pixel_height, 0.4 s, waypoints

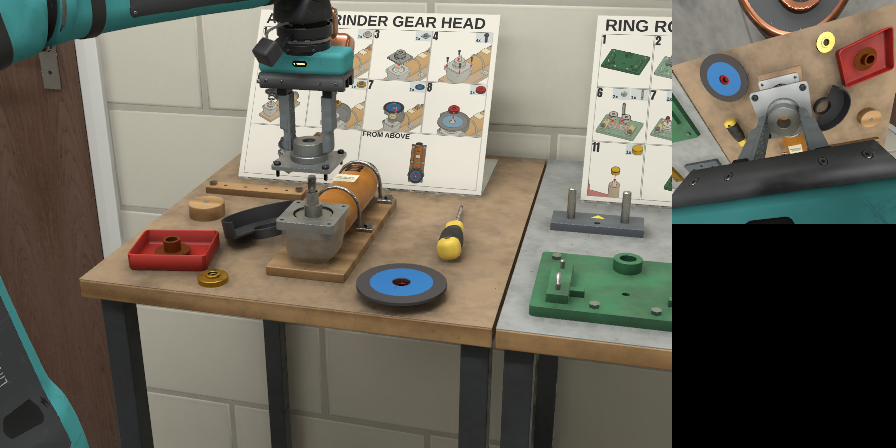R -45 356 1157, 0 100 0, -95 0 30, 41. Camera 532, -1 38 93, 100 3 0

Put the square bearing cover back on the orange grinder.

R310164145500501500490
